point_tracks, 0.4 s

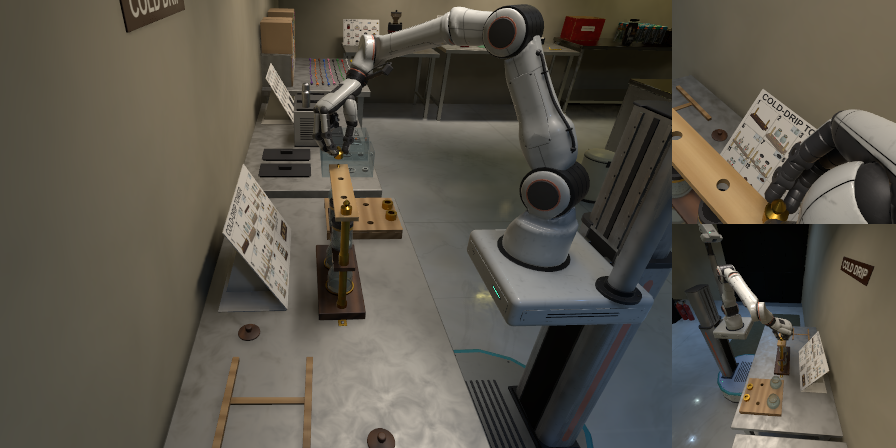R 8 -219 1220, 8 95 32, -92 19 -35, 15, tips 21 47 177, 33 82 178, 8 84 178, -14 61 80, -31 59 72. Base. Camera 840, 3 -85 -53
0: (334.5, 104.5, 1.182)
1: (343.2, 146.6, 1.226)
2: (332.1, 148.2, 1.213)
3: (0.021, 0.047, 0.177)
4: (0.033, 0.082, 0.178)
5: (0.008, 0.084, 0.178)
6: (-0.014, 0.061, 0.080)
7: (-0.031, 0.059, 0.072)
base: (0.000, 0.000, 0.000)

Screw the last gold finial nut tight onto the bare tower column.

0: (334.8, 108.0, 1.187)
1: (341.0, 150.2, 1.229)
2: (334.6, 151.1, 1.222)
3: (0.020, 0.058, 0.174)
5: (0.008, 0.075, 0.174)
6: (-0.015, 0.061, 0.080)
7: (-0.030, 0.058, 0.073)
